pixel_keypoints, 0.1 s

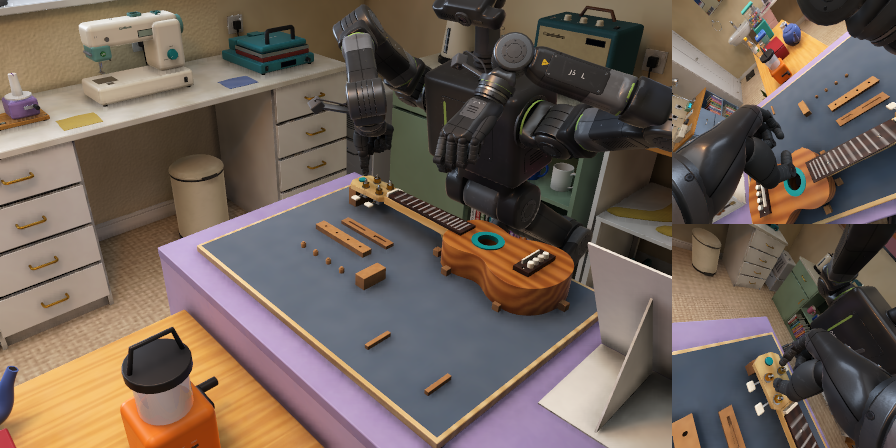R 65 -129 1322, 2 84 55, 19 -54 82, 10, tips 13 29 124, 16 65 126, 6 42 67, -10 42 60, -22 41 54. L 220 -97 1112, 0 86 51, 77 -33 55, 10, tips 17 -29 106, 17 -65 108, 6 -43 74, -10 -40 66, -21 -39 59. Base. Camera 686, -1 -86 -51

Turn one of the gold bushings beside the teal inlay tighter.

R529330497527413495529401499t502500500i500500500m500500503r501498504l500500503 L624327500t500500500i500500500m500500500r500500500l500500500 B500500500
